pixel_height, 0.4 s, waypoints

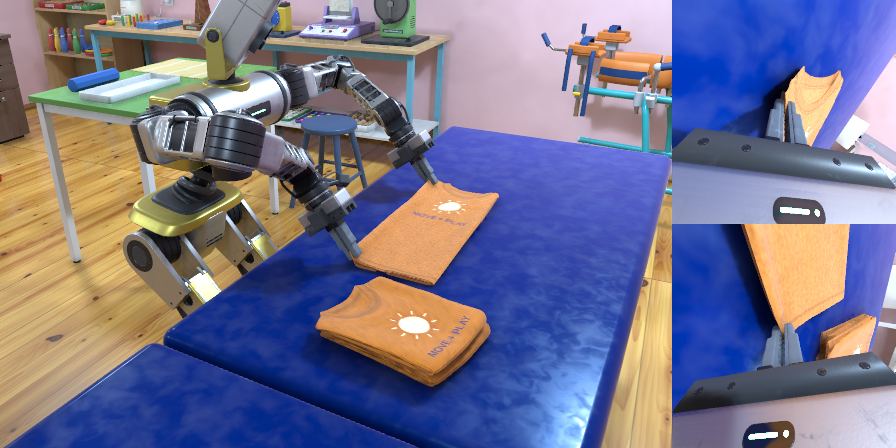R 28 589 1102, 54 79 -29, 69 -62 -38, 4. L 239 586 1483, 54 79 -30, 69 -62 -38, 4. Base. Camera 615, -1 43 90, 100 1 0

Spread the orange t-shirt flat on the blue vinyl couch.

R350250029501500504501 L425177034502500504501 B500500500
